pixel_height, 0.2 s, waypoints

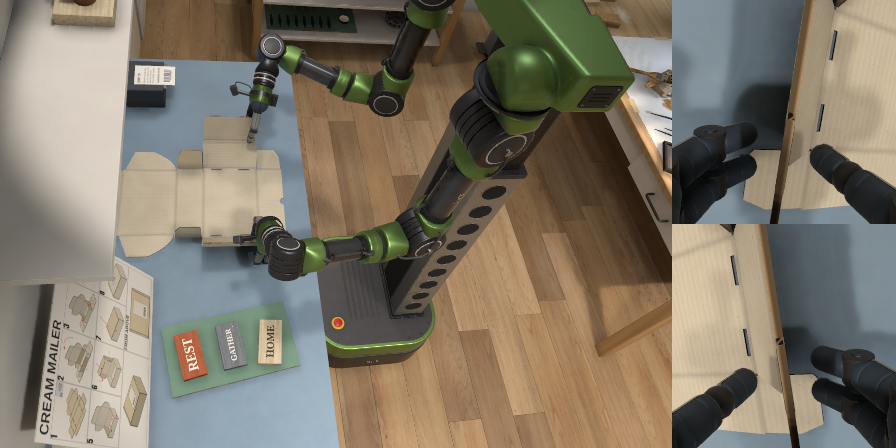R -40 1233 1050, -18 92 -35, -5 35 94, 34, tips 0 -26 145, 12 25 147, -12 25 147. L 1 1233 692, -25 92 30, -17 -34 92, 33, tips 0 25 145, 12 -25 147, -12 -25 147. Base. Camera 1313, 14 84 53, 99 -17 0

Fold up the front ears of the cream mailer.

R265134068492492511492t500503500i500495500m500495500 L272246068507508513491t500496500i500506500m500504500 B500500500
